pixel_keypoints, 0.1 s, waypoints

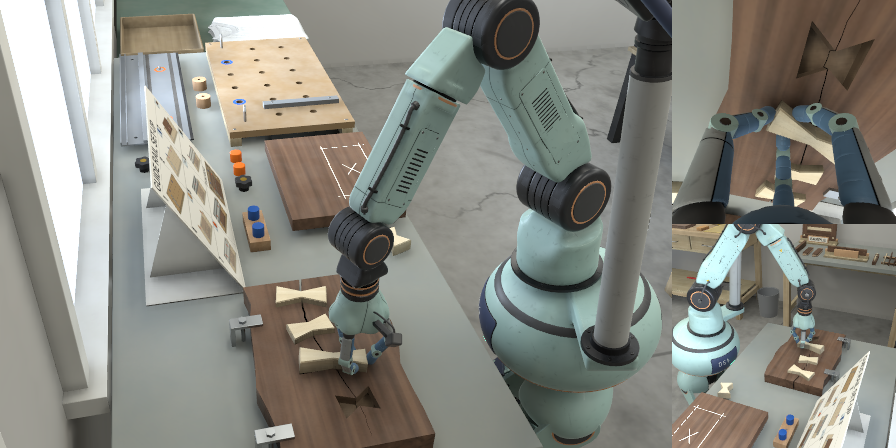R 37 224 1168, 0 81 58, -100 4 -6, 25, tips 0 -19 146, 18 10 145, -19 10 146. Base. Camera 916, 3 -81 -58

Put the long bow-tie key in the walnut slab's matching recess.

R522617499536695499507697499t500497500i503502500m497502500 B500500500
